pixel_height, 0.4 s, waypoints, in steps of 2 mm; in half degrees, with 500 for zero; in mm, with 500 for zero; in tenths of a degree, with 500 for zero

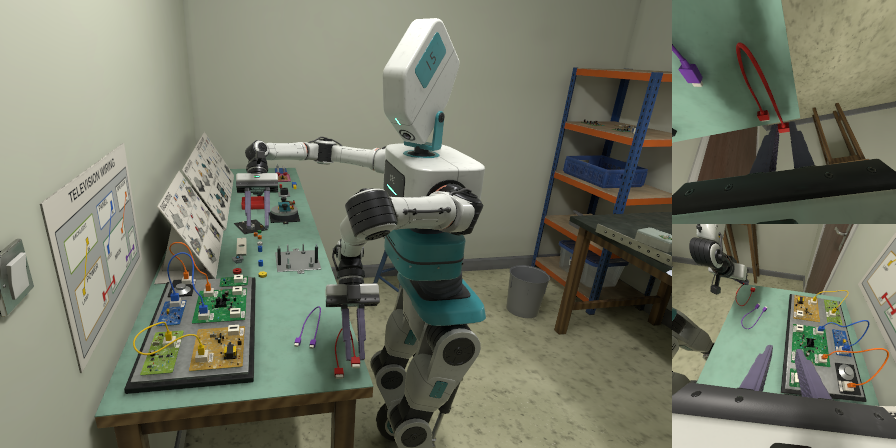R -226 497 1235, 10 70 -70, -99 -1 -14, 42. L 62 665 841, 6 73 -69, 100 0 8, 20. Base. Camera 1565, 1 37 93, 100 -2 0

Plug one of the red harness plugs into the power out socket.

R261232524501500500500 L350333491533499503480
